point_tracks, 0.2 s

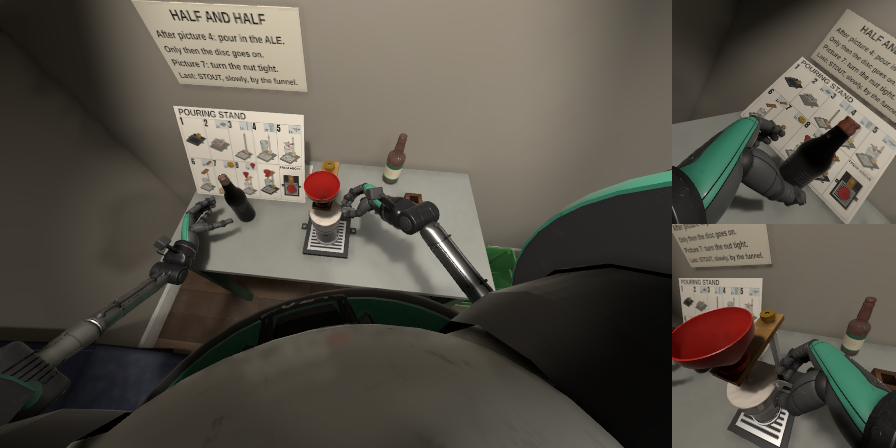R 32 -43 621, -65 34 68, 6 -87 49, 22, tips 14 28 125, 24 65 125, 6 65 125, -10 40 66, -21 39 59. L -369 -41 710, 69 -47 55, 69 65 -30, 88, tips 15 5 125, 21 -98 126, 4 -99 126, -12 -99 122, -28 -97 106. Base. Head -14 60. Camera 704, 0 -49 -87
0: (380.8, 188.3, 0.539)
1: (346.1, 213.8, 0.610)
2: (346.7, 201.1, 0.631)
3: (0.014, 0.028, 0.125)
4: (0.024, 0.065, 0.125)
5: (0.006, 0.065, 0.125)
6: (-0.010, 0.040, 0.066)
7: (-0.021, 0.039, 0.059)
10: (178.0, 228.4, 0.644)
11: (228.0, 221.1, 0.694)
12: (209.7, 199.4, 0.727)
13: (0.015, 0.005, 0.125)
14: (0.021, -0.098, 0.126)
15: (0.004, -0.099, 0.126)
16: (-0.012, -0.099, 0.122)
17: (-0.028, -0.097, 0.106)
base: (0.000, 0.000, 0.000)
head: (-0.240, 1.054)

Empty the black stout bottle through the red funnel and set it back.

0: (390.1, 183.1, 0.522)
1: (353.7, 210.3, 0.593)
2: (354.1, 197.4, 0.614)
4: (0.024, 0.065, 0.126)
7: (-0.021, 0.040, 0.059)
10: (178.0, 228.5, 0.644)
11: (227.9, 221.1, 0.693)
12: (209.7, 199.4, 0.726)
13: (0.016, 0.005, 0.125)
15: (0.004, -0.099, 0.125)
17: (-0.028, -0.099, 0.106)
head: (-0.239, 1.051)
